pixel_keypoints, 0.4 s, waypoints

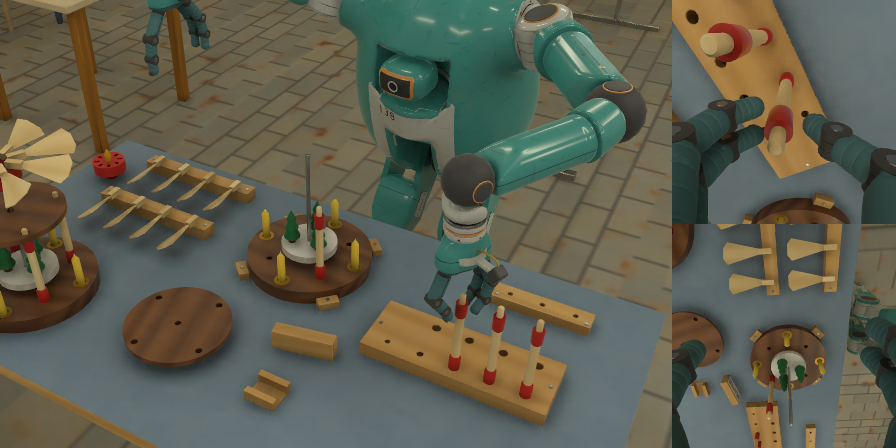R -287 -310 1385, 4 82 58, 49 -52 70, 115, tips 0 -67 146, 12 65 146, -12 65 147. L 188 127 1167, 5 79 61, -86 34 -38, 27, tips 0 22 145, 12 -22 146, -12 -22 147. Base. Camera 1709, 0 -81 -59

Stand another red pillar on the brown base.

R331148500316266498365224501t500499500i500500500m500500500 L625532500612629502631615498t500494500i500507500m500508500 B500500500
